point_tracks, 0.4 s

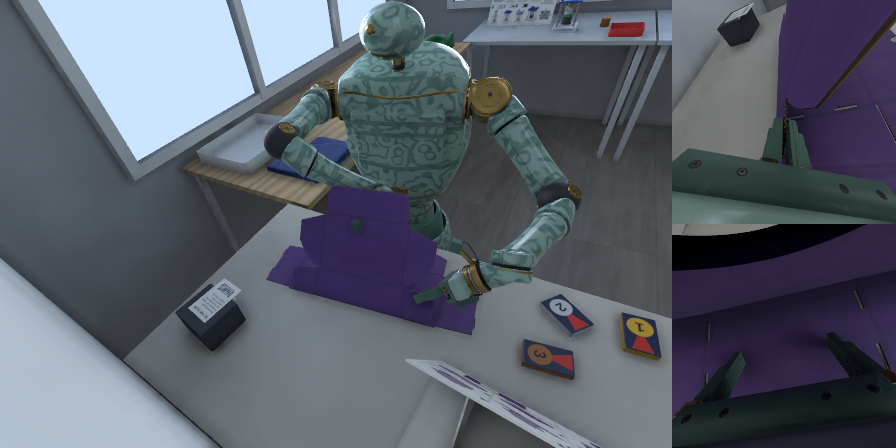R 84 134 919, -13 99 7, -91 -15 38, 110. L 199 171 794, -74 42 53, 53 -12 84, 6. Base. Camera 1508, -15 -74 -65
0: (372.3, 228.7, 0.910)
1: (389.5, 277.5, 0.894)
2: (344.1, 267.7, 0.944)
10: (468.6, 279.3, 0.730)
11: (421.8, 294.4, 0.805)
12: (418.1, 297.8, 0.783)
base: (0.000, 0.000, 0.000)

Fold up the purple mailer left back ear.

0: (372.4, 231.1, 0.914)
1: (389.9, 279.5, 0.899)
2: (344.5, 269.8, 0.948)
10: (468.5, 291.4, 0.702)
11: (420.7, 297.0, 0.790)
12: (416.9, 303.5, 0.771)
